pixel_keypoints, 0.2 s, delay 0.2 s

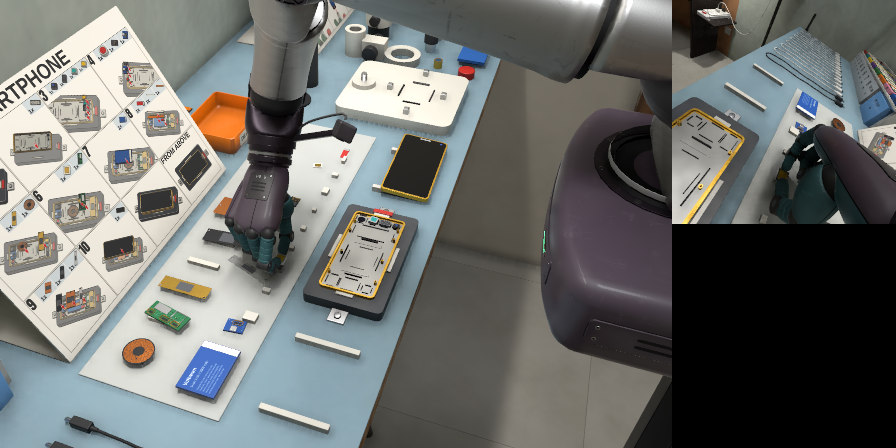R -80 53 929, 10 77 62, -33 62 -71, 3, tips 18 33 106, 19 59 108, 7 44 65, -10 41 58, -21 41 52. Camera 674, 1 -75 -66

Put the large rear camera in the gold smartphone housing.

R465407520479506516475518520t500504498i500497497m500501499r499501499l500499500
